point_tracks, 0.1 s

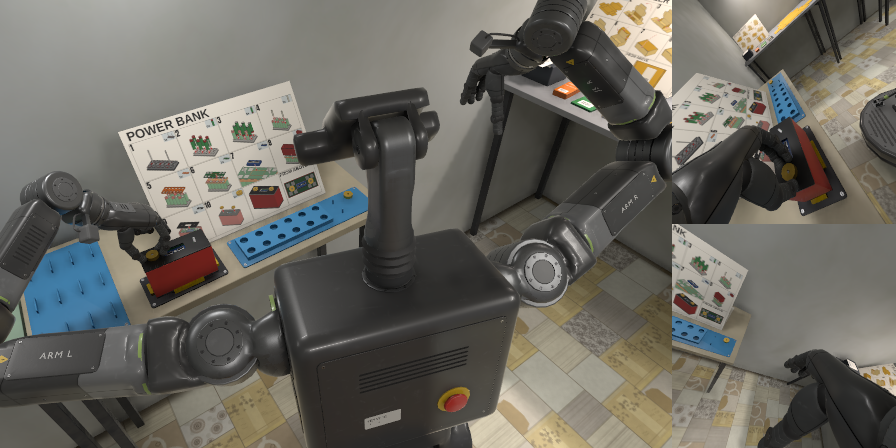R 273 -209 845, 2 74 67, -27 -65 72, 96, tips 15 -12 123, 21 106 124, 4 106 125, -13 107 122, -28 104 102. L -377 58 920, 2 73 68, -78 44 -45, 23, tips 16 -27 124, 24 -67 125, 5 -63 125, -10 -43 56, -22 -42 51. Base. Camera 761, -2 -74 -67
0: (494.6, 47.5, 0.764)
1: (496.6, 126.9, 0.803)
2: (465.8, 97.7, 0.886)
3: (0.015, -0.012, 0.123)
4: (0.021, 0.106, 0.124)
5: (0.004, 0.106, 0.125)
6: (-0.013, 0.107, 0.122)
7: (-0.028, 0.104, 0.102)
10: (130.9, 206.9, 0.839)
11: (140.2, 256.2, 0.911)
12: (160.2, 246.5, 0.930)
13: (0.016, -0.027, 0.124)
14: (0.024, -0.067, 0.125)
15: (0.005, -0.063, 0.125)
16: (-0.010, -0.043, 0.056)
17: (-0.022, -0.042, 0.051)
base: (0.000, 0.000, 0.000)

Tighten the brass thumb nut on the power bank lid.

0: (494.5, 47.4, 0.764)
1: (496.5, 126.8, 0.804)
2: (465.7, 97.7, 0.887)
10: (130.9, 207.1, 0.839)
11: (139.2, 256.8, 0.910)
12: (160.9, 246.3, 0.931)
13: (0.016, -0.026, 0.124)
15: (0.005, -0.067, 0.125)
17: (-0.021, -0.041, 0.051)
